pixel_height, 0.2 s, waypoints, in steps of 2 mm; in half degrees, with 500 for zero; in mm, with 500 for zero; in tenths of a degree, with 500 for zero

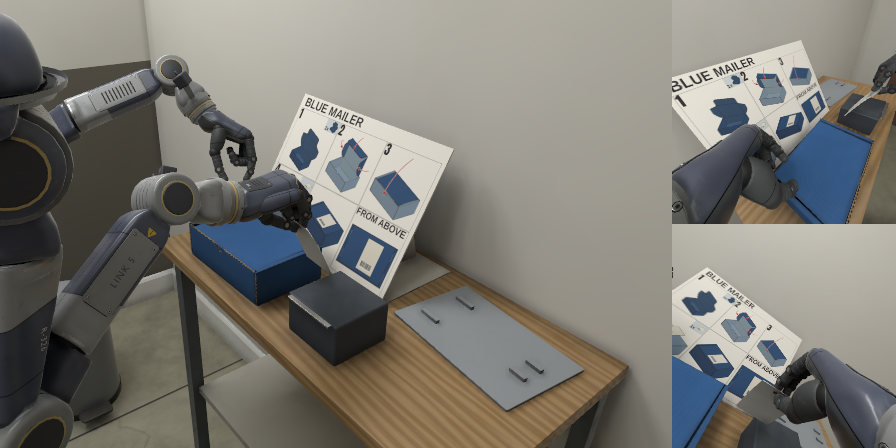R -48 420 806, 45 81 38, 64 -59 49, 0, tips 15 39 124, 24 51 125, 6 50 125, -10 42 57, -22 42 52. L -183 453 1055, 9 87 -49, -99 1 -17, 15, tips 15 -25 124, 15 -68 125, 6 -44 75, -10 -40 66, -21 -39 59. Base. Camera 1402, 2 46 89, 100 -4 0

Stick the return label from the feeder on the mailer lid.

R280208489508502493500t501507497i499497498m500495498r500502499l501499501 L234175474500500500499t500500500i500500500m500500499r500500499l500500500 B500500500
